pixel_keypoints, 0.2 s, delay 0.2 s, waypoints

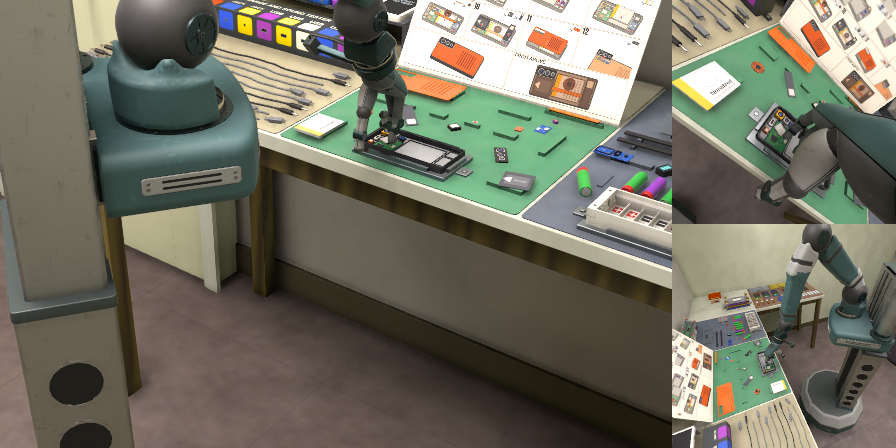R 64 -132 1639, -13 92 36, 61 -22 76, 50, tips 15 2 124, 15 91 125, 6 43 75. Base. Camera 767, 0 -86 -51

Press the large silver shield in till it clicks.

R553261503528378501554366504t500499500i500500500m500500500 B500500500
